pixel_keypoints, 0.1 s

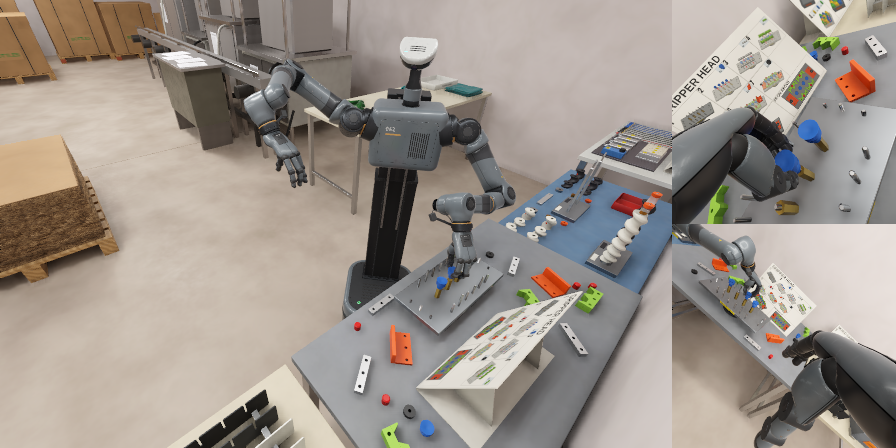R -149 -162 1013, -2 80 60, 72 43 -54, 96, tips 17 -13 122, 29 106 123, 6 107 125, -18 107 121. L 390 153 1042, -5 77 64, -16 -64 75, 22, tips 17 -27 123, 25 -66 125, 6 -65 124, -14 -42 57. Base. Camera 898, 2 -79 -61

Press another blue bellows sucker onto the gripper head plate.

R451371500t500500500i500500500m500500500r500500500 L625530504613564498616573509t502477493i499513496m500512495r500500500 B500500500
